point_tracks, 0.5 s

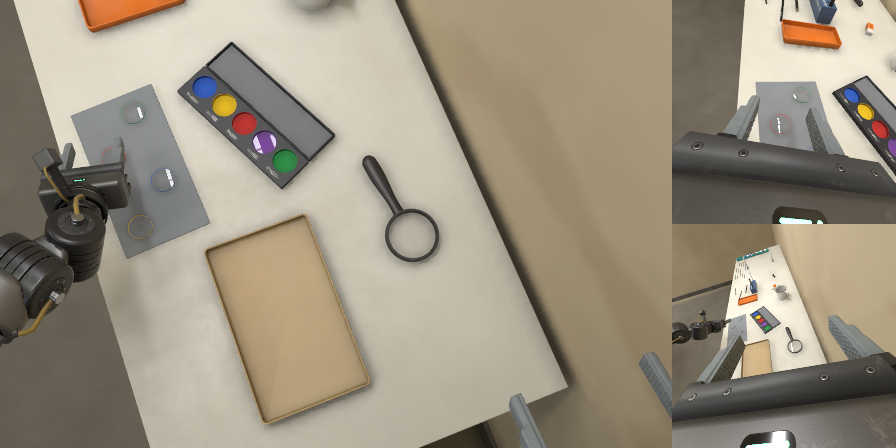R 213 141 599, -27 -75 60, 96 -28 9, 110. L -358 -110 1049, -13 -65 75, 99 -14 5, 62. Camera 1083, 2 -24 -97
0: (664.3, 533.6, 0.528)
1: (514.6, 412.3, 0.594)
2: (657.1, 366.9, 0.605)
10: (82.2, 199.7, 0.960)
11: (121.0, 145.1, 1.051)
12: (65.4, 152.3, 1.047)

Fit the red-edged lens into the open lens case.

10: (90.7, 199.9, 0.986)
11: (124.2, 147.1, 1.077)
12: (77.3, 153.1, 1.074)
